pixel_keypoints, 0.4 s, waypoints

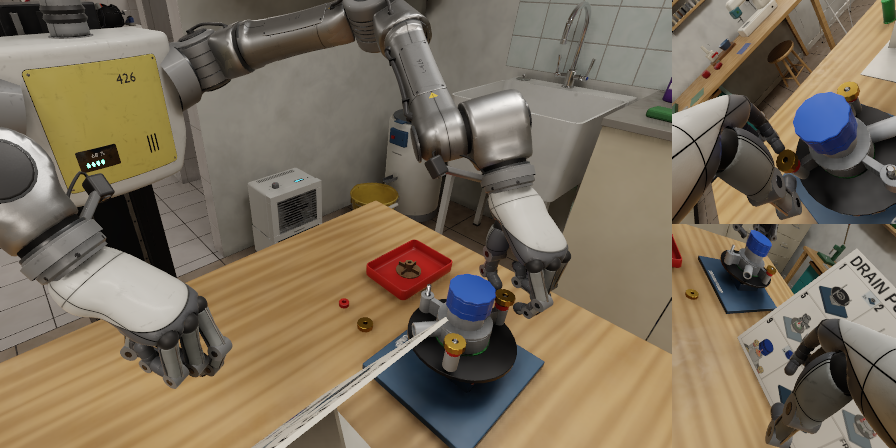R -164 148 411, 0 85 53, 97 14 -22, 23, tips 15 24 122, 17 78 124, 7 47 80, -11 44 71. L 229 101 527, 0 85 53, -37 -50 79, 16, tips 16 -28 122, 17 -74 124, 7 -47 79, -11 -44 70. Base. Camera 477, 0 -85 -53

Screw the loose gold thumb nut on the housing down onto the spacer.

R317576501328703499360715502t500500500i500500500m500500500r500500500 L699494507667595503683618510t500500500i500500500m500500500r500500500 B500500500
